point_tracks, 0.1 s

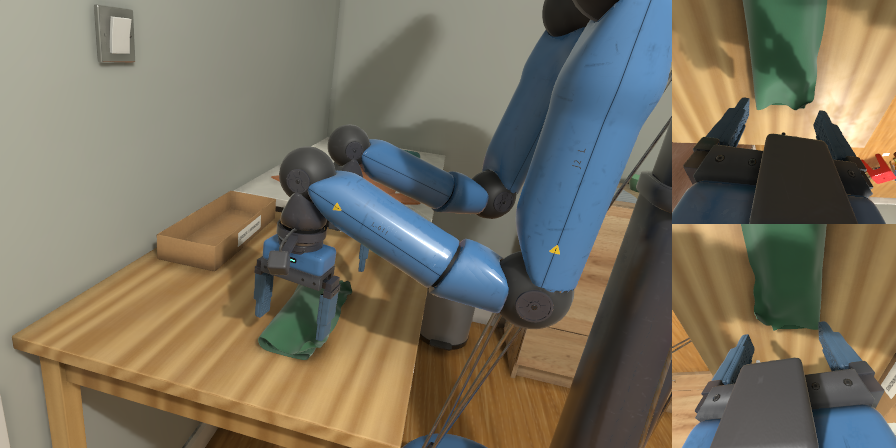R -1 69 913, -11 93 36, -99 -15 8, 94. L -65 141 705, -12 92 36, 90 26 -35, 94. Base. Camera 1220, 11 -93 -36
0: (341.3, 200.0, 0.871)
1: (363.4, 262.8, 0.909)
2: (305.6, 253.9, 0.918)
10: (299.2, 244.3, 0.662)
11: (325.4, 329.6, 0.685)
12: (259.5, 304.6, 0.725)
base: (0.000, 0.000, 0.000)

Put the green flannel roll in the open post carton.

0: (339.2, 198.3, 0.873)
1: (360.9, 262.4, 0.905)
2: (304.5, 250.9, 0.926)
10: (295.7, 243.6, 0.661)
11: (323.6, 326.9, 0.690)
12: (254.0, 306.0, 0.719)
